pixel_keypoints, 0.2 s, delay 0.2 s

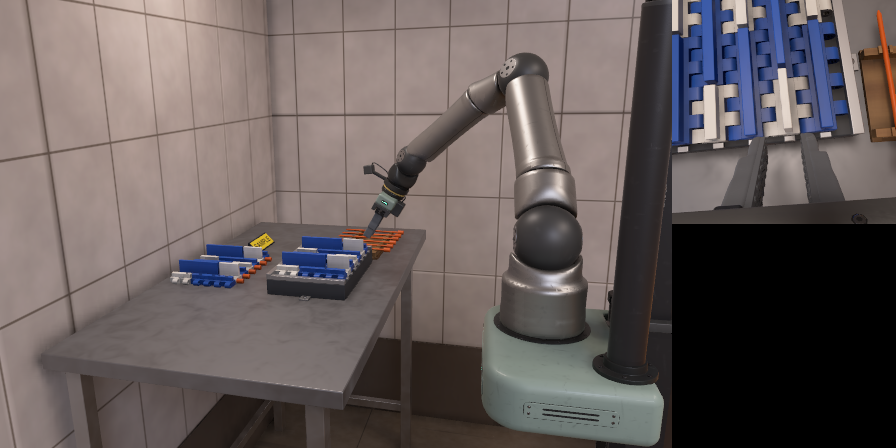R 92 20 1533, -45 82 35, 29 -24 93, 25. Base. Camera 507, -2 -97 -24

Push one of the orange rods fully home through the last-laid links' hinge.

R577460548550512549554505548 B500500500
